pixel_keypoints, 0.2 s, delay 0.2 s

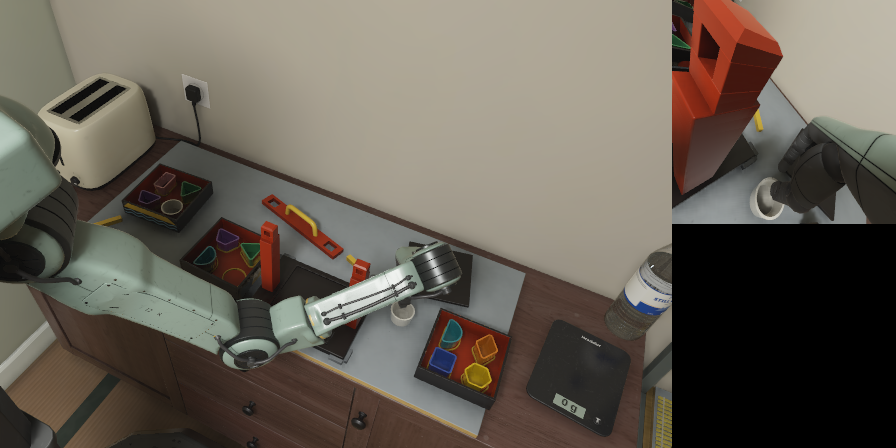R 144 150 1157, -5 72 70, 4 -70 72, 7, tips 19 37 149, 21 74 150, 8 52 90, -13 48 80. Base. Camera 1798, 7 -69 -72

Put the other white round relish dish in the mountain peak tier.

R570557515564618516563606512t500508500i501491500m500500500r500500500 B500500500
